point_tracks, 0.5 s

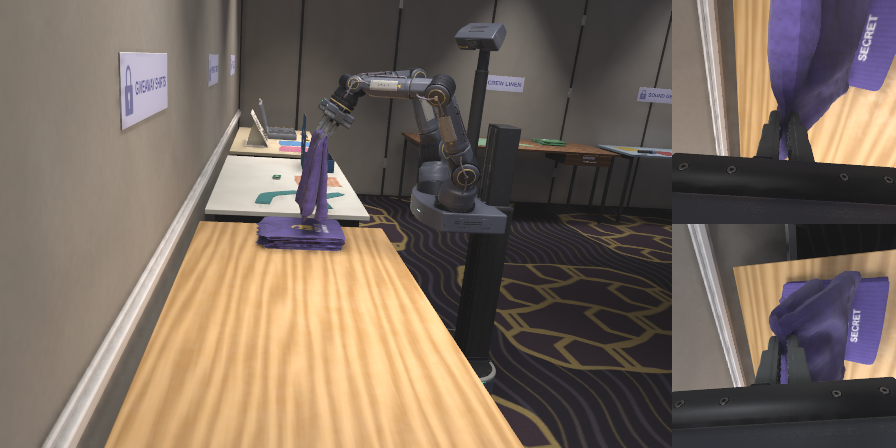R -67 -389 2299, -54 82 20, 83 49 25, 7. L -42 -326 2092, -54 82 19, 84 49 24, 8. Base. Camera 718, 8 -96 -28
0: (334.5, 104.2, 2.275)
1: (316.2, 127.4, 2.295)
2: (321.6, 130.8, 2.302)
10: (341.1, 109.2, 2.069)
11: (327.0, 138.4, 2.095)
12: (320.9, 134.6, 2.089)
base: (0.000, 0.000, 0.000)

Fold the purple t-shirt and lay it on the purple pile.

0: (324.3, 105.4, 2.264)
1: (303.2, 126.1, 2.279)
2: (307.7, 129.9, 2.286)
10: (330.3, 110.6, 2.057)
11: (312.1, 137.7, 2.079)
12: (306.8, 133.1, 2.072)
